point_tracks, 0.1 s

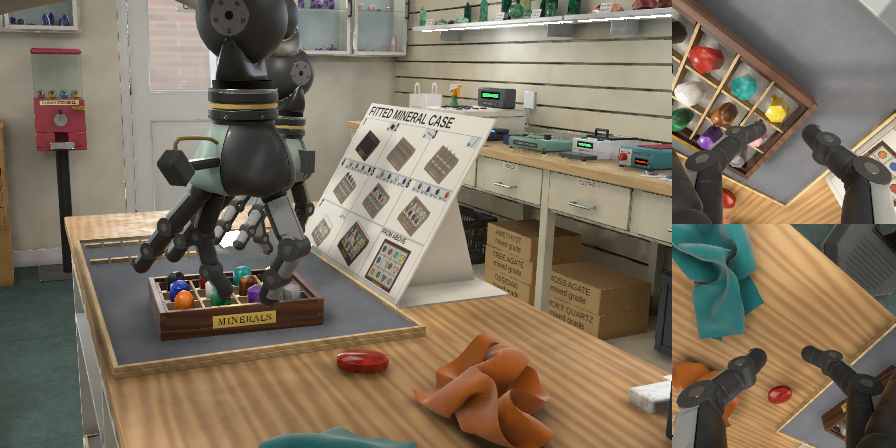R -81 55 688, -1 98 21, -88 -11 47, 31, tips 0 -25 145, 23 103 129, 0 24 146, -23 103 129. L -80 23 1083, -5 99 16, 62 -10 78, 32, tips 0 26 145, 23 -103 129, 0 -24 147, -23 -103 129. Base. Camera 345, 1 -98 -21
0: (243.1, 151.1, 0.663)
1: (268.9, 287.7, 0.676)
2: (222.2, 279.4, 0.700)
3: (0.000, -0.025, 0.145)
4: (0.023, 0.103, 0.129)
5: (0.000, 0.024, 0.146)
6: (-0.023, 0.103, 0.129)
10: (282.0, 154.7, 1.064)
11: (291.0, 237.0, 1.103)
12: (266.2, 241.1, 1.062)
13: (0.000, 0.026, 0.145)
14: (0.023, -0.103, 0.129)
15: (0.000, -0.024, 0.147)
16: (-0.023, -0.103, 0.129)
base: (0.000, 0.000, 0.000)

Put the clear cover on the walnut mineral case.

0: (243.2, 151.2, 0.663)
1: (269.2, 287.9, 0.676)
2: (222.1, 279.6, 0.700)
3: (0.000, -0.026, 0.145)
5: (0.000, 0.025, 0.147)
10: (277.2, 150.4, 1.114)
11: (286.9, 229.2, 1.153)
12: (260.6, 232.4, 1.117)
14: (0.023, -0.102, 0.129)
